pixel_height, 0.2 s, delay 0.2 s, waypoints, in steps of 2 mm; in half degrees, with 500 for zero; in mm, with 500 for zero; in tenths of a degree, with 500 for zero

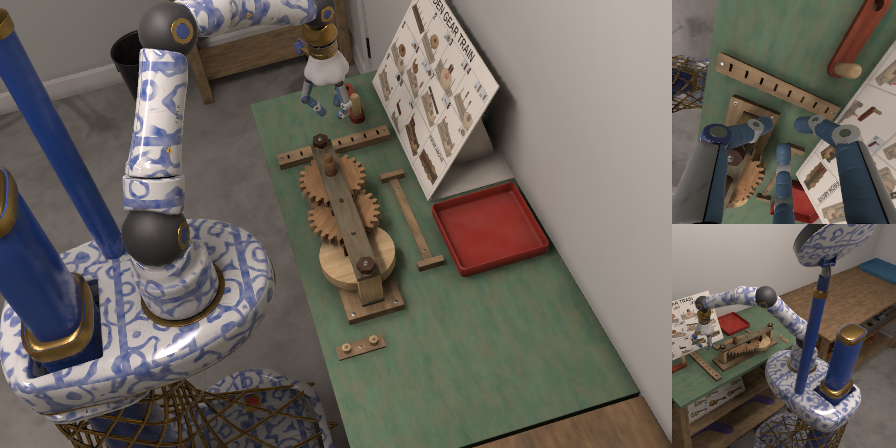R -152 1114 1292, 0 100 -1, 99 0 15, 30, tips 0 -23 146, 19 11 146, -20 11 145. Base. Camera 2092, -10 75 65, 99 13 0

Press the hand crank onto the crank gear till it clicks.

R347089474502541500501t500500501i501500501m499500501 B500500500
